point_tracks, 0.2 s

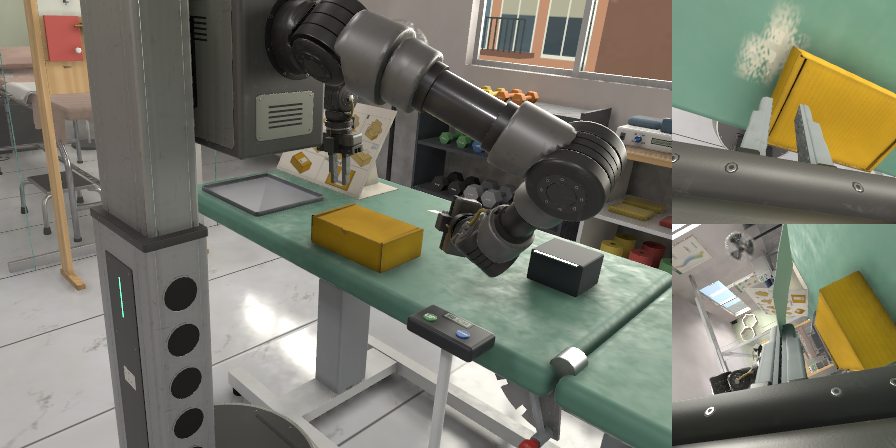R 238 -15 1205, -8 -21 97, -23 96 19, 0. L 10 -116 1451, 2 94 34, 82 18 -55, 24. Base. Camera 564, 5 -93 -36
0: (462.8, 228.0, 1.088)
1: (447.3, 211.3, 1.203)
2: (444.8, 220.4, 1.207)
10: (337.9, 131.6, 1.410)
11: (346.2, 179.1, 1.439)
12: (332.0, 176.8, 1.463)
base: (0.000, 0.000, 0.000)

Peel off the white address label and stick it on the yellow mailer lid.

0: (433.3, 222.8, 1.112)
1: (420.5, 206.8, 1.226)
2: (418.2, 215.6, 1.230)
10: (340.7, 134.0, 1.397)
11: (348.0, 181.4, 1.434)
12: (335.7, 177.3, 1.463)
